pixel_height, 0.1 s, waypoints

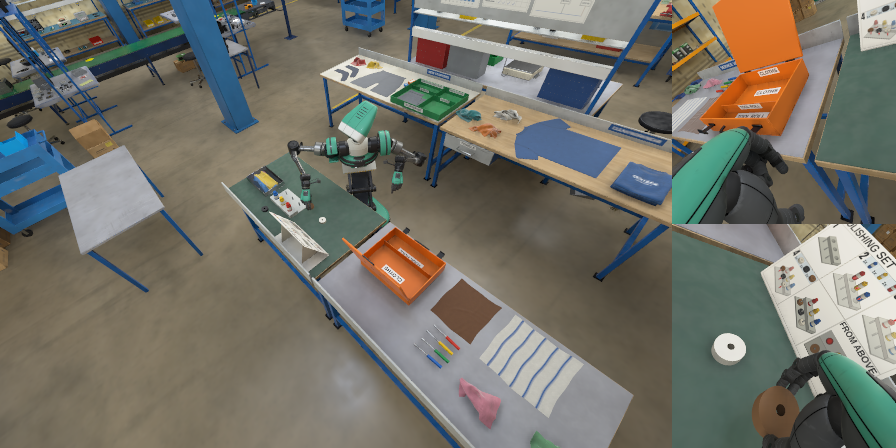R -383 1563 1462, 0 100 0, -9 0 -100, 49, tips 14 15 124, 24 80 126, 7 79 125, -10 43 56, -22 41 51. L 242 1474 1468, -19 98 -7, 13 9 99, 23, tips 15 -21 124, 15 -73 125, 6 -43 74, -10 -40 66, -21 -39 60. Base. Camera 1656, -9 78 62, 99 12 0

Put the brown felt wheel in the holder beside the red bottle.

R306202092501497500485t501513498i499493499m500494499r500499501l501500501 L391189182501500500499t500500500i500500500m500500500r500500499l501500498 B500500500
